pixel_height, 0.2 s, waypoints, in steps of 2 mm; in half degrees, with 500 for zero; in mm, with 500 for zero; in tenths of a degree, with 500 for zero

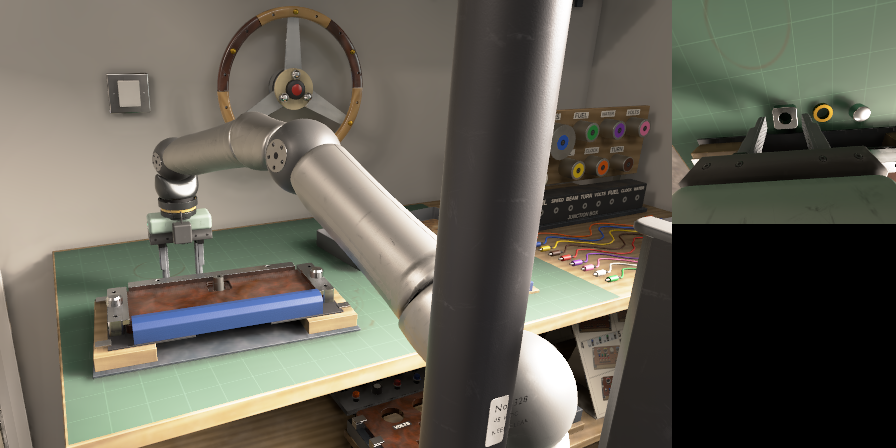R -282 446 986, 0 100 0, 93 0 38, 50. Base. Camera 1333, 1 32 95, 100 -2 0

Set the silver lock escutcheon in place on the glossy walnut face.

R182273443 B500500500
